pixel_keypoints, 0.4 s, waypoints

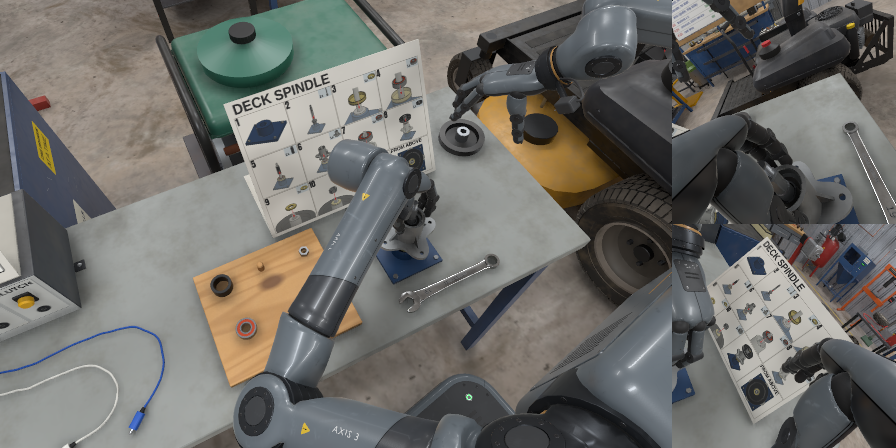R 275 -182 783, 1 52 86, -83 -47 29, 96, tips 17 -13 122, 29 106 123, 6 107 125, -18 107 121. L 145 -12 813, 13 64 76, -74 57 -36, 48, tips 17 -13 124, 26 -77 125, 6 -79 125, -13 -42 57. Base. Camera 822, -1 -52 -85

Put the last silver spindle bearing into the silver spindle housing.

R671268499 L576419499559508495590470503t500510500i501489500m500490500r500502507
